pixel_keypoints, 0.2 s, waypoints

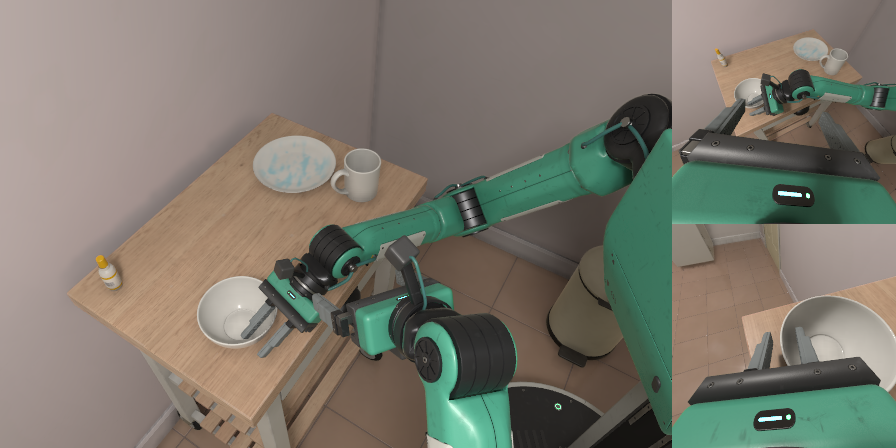R -137 203 895, -66 75 7, -69 -64 34, 34. L 35 86 666, -40 -17 90, 90 -23 36, 110. Camera 1743, 0 -64 -77

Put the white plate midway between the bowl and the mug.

R465596500431690500411657500 L575645500
